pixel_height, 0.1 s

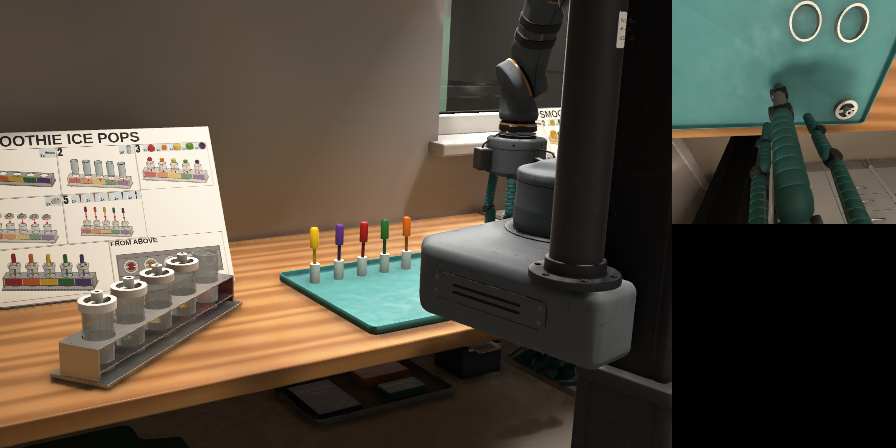R 308 367 1390, -1 100 -1, 28 1 96, 64. Base. Camera 445, 0 23 97, 100 -2 0

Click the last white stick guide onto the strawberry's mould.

R538253067500506499500 B500500500
